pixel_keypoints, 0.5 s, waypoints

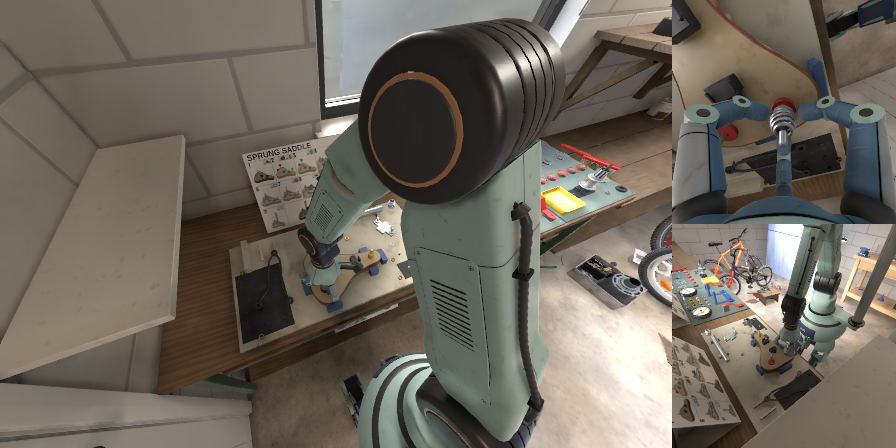R -32 182 668, 0 64 77, -54 65 -53, 37, tips 0 -26 132, 23 13 132, -23 13 133. Base. Head -22 51. Camera 709, 0 -63 -77

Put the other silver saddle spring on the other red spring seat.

R492545494499564498486590491t500497500i502502500m497502499 B500501500 E500500
